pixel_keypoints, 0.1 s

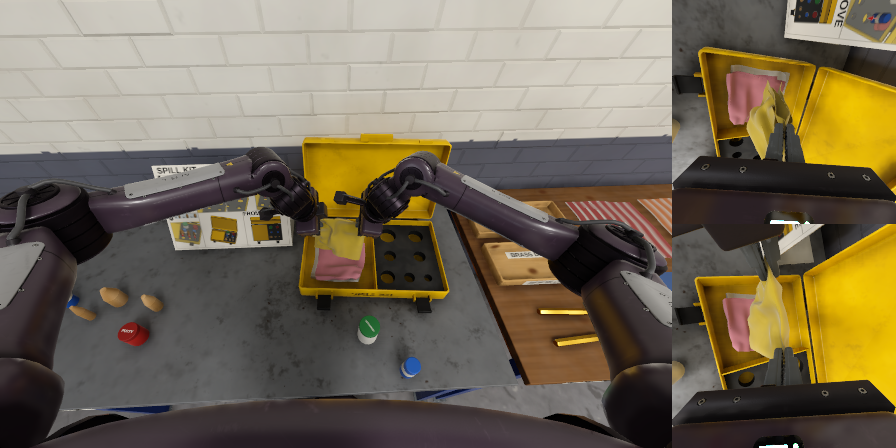R 66 -3 714, -19 23 95, 11 -96 26, 2. L -48 -5 715, 21 24 95, -7 -96 26, 3. Base. Head 0 52. Camera 798, 0 -62 -79

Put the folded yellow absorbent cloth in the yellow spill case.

R535468559522487554522480550 L470466558483479549483486553 B500500500
